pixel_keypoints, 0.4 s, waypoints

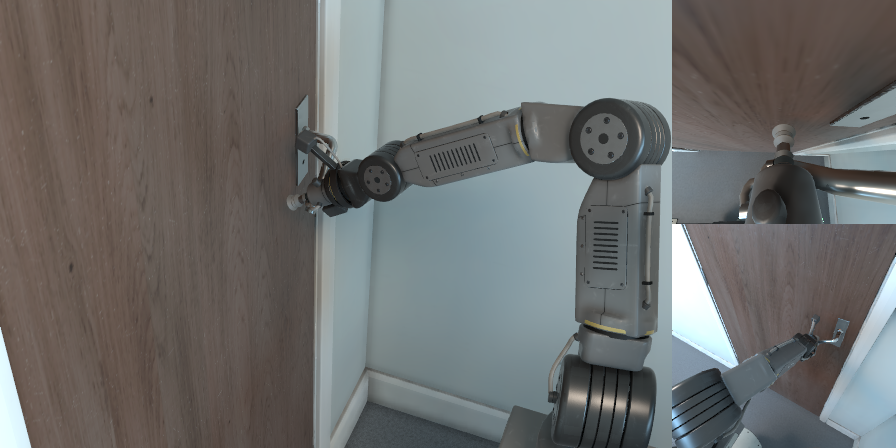R -72 -31 1719, -75 22 62, 20 -82 54, 40. Base. Camera 2048, 2 -76 -66

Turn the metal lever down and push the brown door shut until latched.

R505413482440469481449422482 B500500500
